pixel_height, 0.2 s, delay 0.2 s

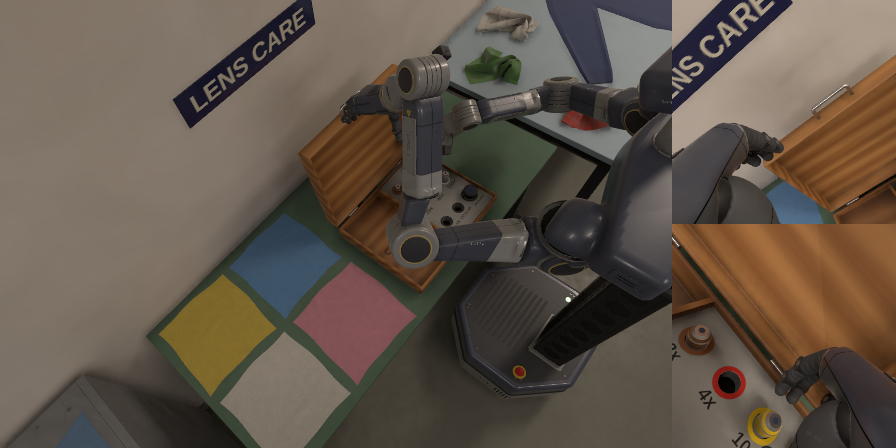R 147 1153 849, 1 100 -3, -93 3 36, 48, tips 15 15 124, 23 79 125, 7 79 125, -10 40 66, -21 39 59. L 11 738 641, 0 100 0, 75 0 -66, 96, tips 15 12 123, 21 -106 124, 4 -106 125, -13 -107 122, -28 -104 102. Base. Camera 1224, -9 87 48, 99 11 0

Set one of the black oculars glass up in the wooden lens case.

R423147115500498500501t500500500i500500500m500500500r500500500l499500500 L377124486500500500500 B500500500
